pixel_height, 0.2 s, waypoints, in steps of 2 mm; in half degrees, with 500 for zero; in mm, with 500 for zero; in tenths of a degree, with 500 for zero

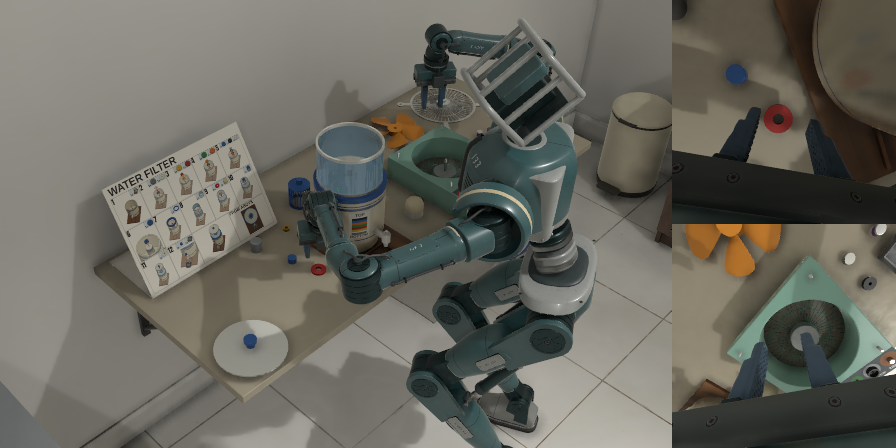R 281 1370 2162, -1 100 0, 98 1 17, 37. L -36 1516 1686, -4 96 27, 99 0 17, 50. Base. Camera 2297, 0 64 76, 100 0 0

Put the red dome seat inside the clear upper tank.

R431102464500501500500 L318254384500500500500 B500500500
